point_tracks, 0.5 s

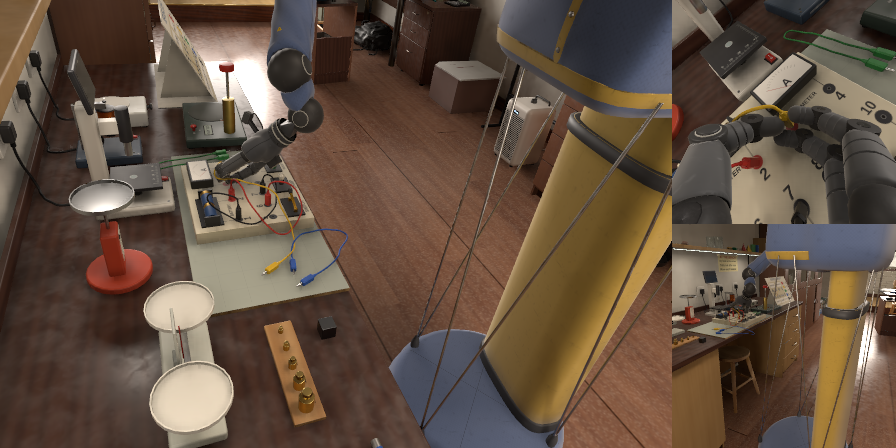R -264 -112 1145, -76 45 46, 39 -26 89, 0, tips 0 -11 158, 15 14 161, -15 -2 157. Base. Camera 1431, 9 -80 -59
0: (258.5, 149.3, 1.089)
1: (221.3, 176.4, 1.136)
2: (226.2, 175.0, 1.153)
3: (0.000, -0.011, 0.158)
4: (0.015, 0.014, 0.161)
5: (-0.015, -0.002, 0.157)
base: (0.000, 0.000, 0.000)

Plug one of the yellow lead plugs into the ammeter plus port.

0: (259.2, 151.0, 1.092)
1: (222.2, 178.1, 1.139)
2: (227.2, 176.6, 1.157)
3: (0.000, 0.004, 0.148)
4: (0.015, -0.004, 0.151)
5: (-0.015, -0.008, 0.152)
